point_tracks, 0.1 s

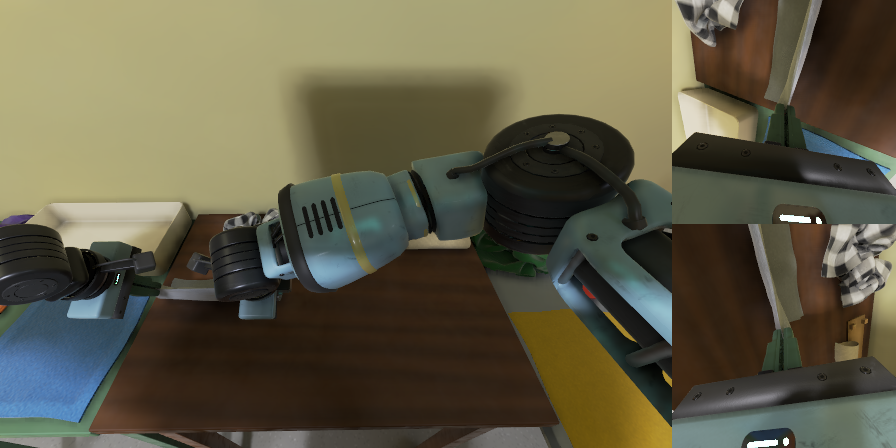R -122 122 510, -8 36 93, -2 -93 36, 2. L -344 121 509, 7 36 93, -1 93 -36, 2. Base. Head 0 45. Camera 1338, 0 -71 -70
0: (257.7, 277.0, 0.398)
1: (269.4, 294.6, 0.506)
2: (270.2, 282.3, 0.514)
10: (92.9, 276.5, 0.397)
11: (148.9, 294.0, 0.505)
12: (151.9, 281.8, 0.513)
base: (0.000, 0.000, 0.000)
head: (0.000, 0.779)

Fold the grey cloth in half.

0: (258.4, 303.2, 0.398)
1: (269.7, 316.9, 0.504)
2: (270.5, 305.6, 0.512)
10: (92.8, 302.6, 0.397)
11: (148.0, 316.9, 0.503)
12: (151.1, 305.6, 0.511)
